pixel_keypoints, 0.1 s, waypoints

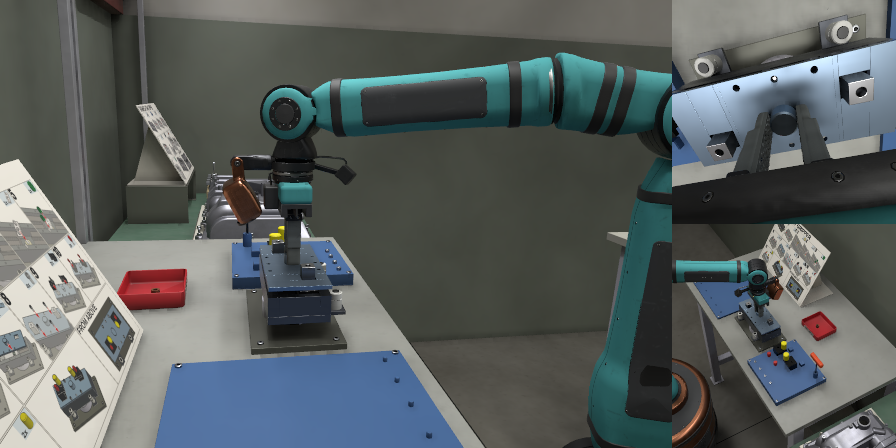R -71 49 860, -3 97 23, 19 23 -95, 25. Camera 1241, 3 -97 -23

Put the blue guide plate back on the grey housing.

R456444503455549489456555517
